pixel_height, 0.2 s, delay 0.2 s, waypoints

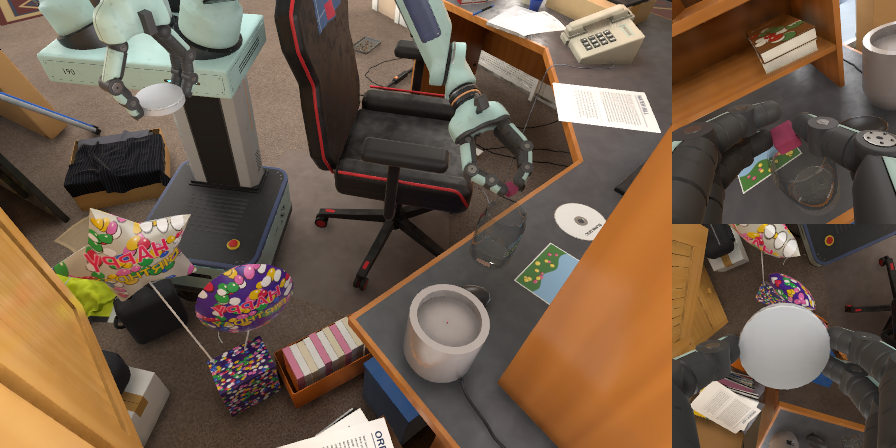R -314 426 682, 0 100 0, 60 0 80, 73, tips 0 -49 176, 15 47 178, -15 46 178. L 323 575 613, 35 40 -84, -93 26 -27, 13, tips 0 19 176, 15 -12 175, -15 -21 179. Camera 780, -1 75 66, 100 1 0

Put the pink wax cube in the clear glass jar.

R157094353500500500485t500534492i500473495m500472494 L507198172500500500488t500495498i500500500m500510497
